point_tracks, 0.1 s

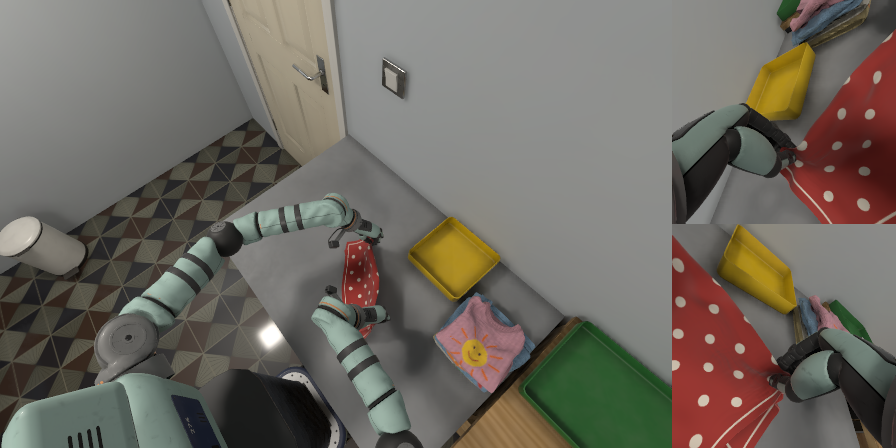R 107 260 876, 14 46 88, 98 -19 -5, 0, tips 14 36 102, 19 45 105, 4 48 105. L 107 56 976, 12 47 88, -99 1 12, 0, tips 11 -38 102, 17 -46 105, 3 -45 104. Base. Camera 983, -11 -47 -88
0: (372.7, 307.6, 0.771)
1: (370.5, 318.2, 0.877)
2: (377.7, 316.9, 0.876)
3: (0.014, 0.036, 0.102)
4: (0.019, 0.045, 0.105)
5: (0.004, 0.048, 0.105)
10: (368.9, 223.0, 0.871)
11: (366.5, 241.3, 0.978)
12: (373.1, 241.2, 0.975)
13: (0.011, -0.038, 0.102)
14: (0.017, -0.046, 0.105)
15: (0.003, -0.045, 0.104)
base: (0.000, 0.000, 0.000)

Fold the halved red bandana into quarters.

0: (366.7, 305.7, 0.754)
1: (365.3, 316.9, 0.860)
2: (372.5, 315.3, 0.859)
3: (0.016, 0.057, 0.092)
4: (0.016, 0.029, 0.097)
5: (0.004, 0.039, 0.101)
10: (363.7, 219.8, 0.856)
11: (361.8, 238.8, 0.962)
12: (368.4, 238.8, 0.960)
13: (0.015, -0.057, 0.092)
14: (0.017, -0.029, 0.097)
15: (0.004, -0.039, 0.101)
